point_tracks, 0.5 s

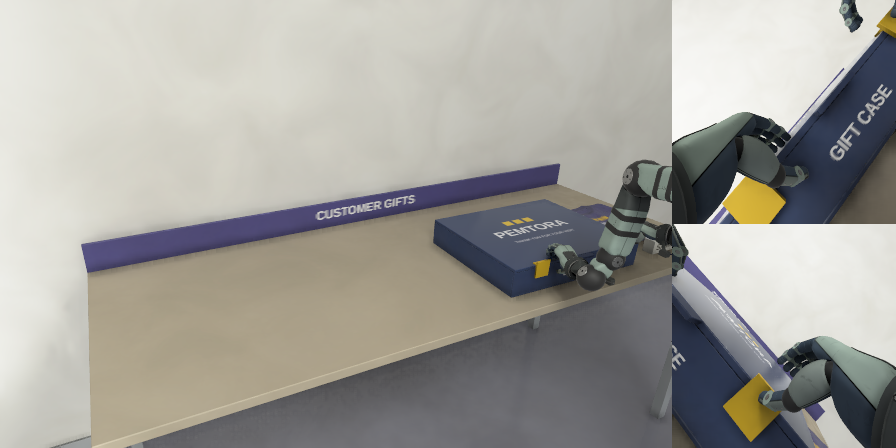R 904 42 1630, -46 45 76, -46 -86 23, 42, tips 13 11 105, 18 66 105, 3 66 105, -10 66 102. L 677 117 1553, -5 36 93, 6 93 -36, 40, tips 13 -13 105, 18 -65 105, 3 -66 105, -10 -66 102. Base. Camera 813, -1 -92 -40
0: (652.2, 219.2, 1.538)
1: (622.8, 244.6, 1.623)
2: (611.4, 227.9, 1.637)
3: (0.013, 0.011, 0.105)
4: (0.018, 0.066, 0.105)
5: (0.003, 0.066, 0.105)
6: (-0.010, 0.066, 0.102)
10: (575.8, 248.8, 1.441)
11: (558.7, 270.8, 1.542)
12: (554.4, 251.9, 1.564)
13: (0.013, -0.013, 0.105)
14: (0.018, -0.065, 0.105)
15: (0.003, -0.066, 0.105)
16: (-0.010, -0.066, 0.102)
base: (0.000, 0.000, 0.000)

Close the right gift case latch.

0: (650.6, 218.8, 1.543)
1: (620.0, 242.4, 1.629)
2: (611.2, 229.3, 1.640)
3: (0.012, 0.015, 0.104)
5: (0.003, 0.065, 0.105)
10: (575.7, 249.8, 1.443)
11: (558.2, 269.9, 1.545)
12: (554.9, 255.6, 1.562)
13: (0.012, -0.013, 0.105)
14: (0.018, -0.064, 0.105)
15: (0.003, -0.057, 0.103)
